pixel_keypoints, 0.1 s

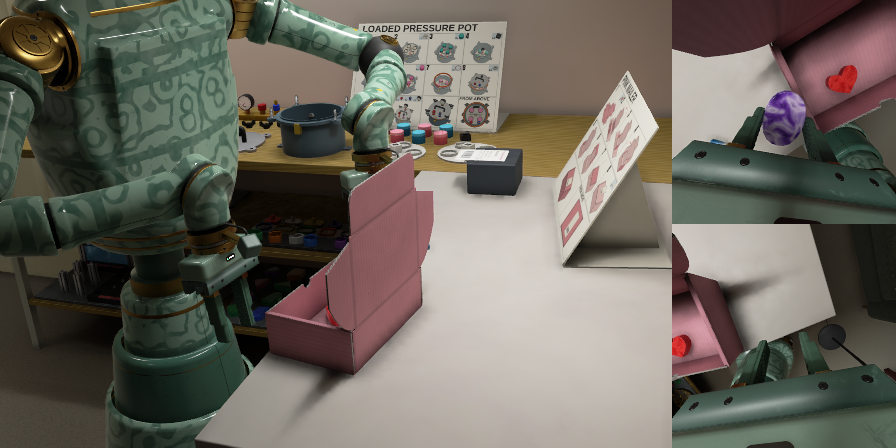R -144 145 1194, 19 93 30, -53 36 -77, 42. L 79 19 1477, 12 96 25, -95 18 -24, 53. Base. Camera 1480, -8 -92 -38

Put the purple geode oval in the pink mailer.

R379534500 L525427478518535477550521481 B500500500
